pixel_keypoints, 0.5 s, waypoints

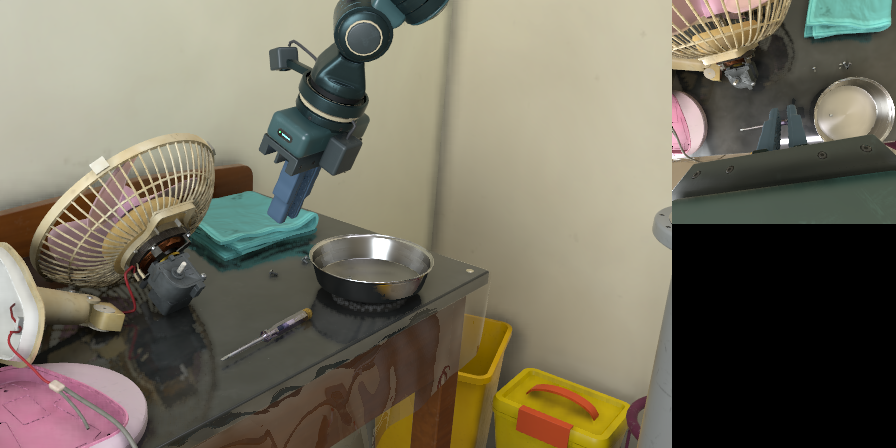R -54 -18 892, -36 76 54, 59 -27 77, 11. Camera 426, 4 -94 -35

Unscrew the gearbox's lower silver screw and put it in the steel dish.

R435425484373540494396533493
